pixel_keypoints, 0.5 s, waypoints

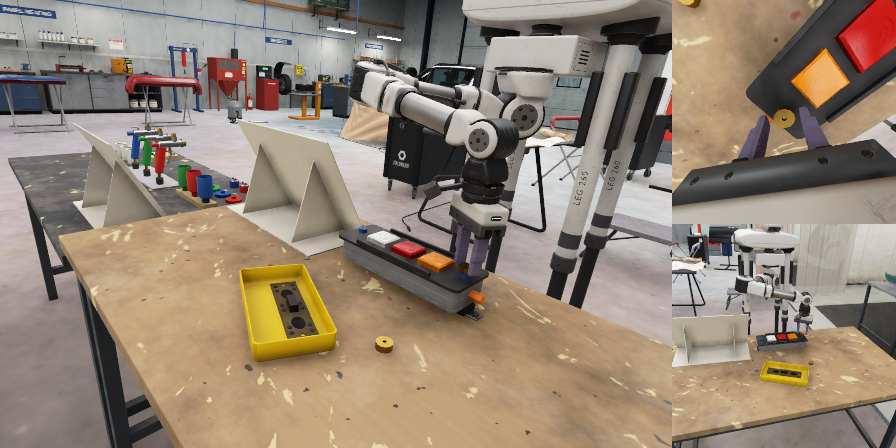R 240 71 725, -6 93 35, -19 -36 91, 42. Base. Camera 407, 6 -93 -36

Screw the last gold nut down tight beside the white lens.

R623445422627556436596537419 B500500500
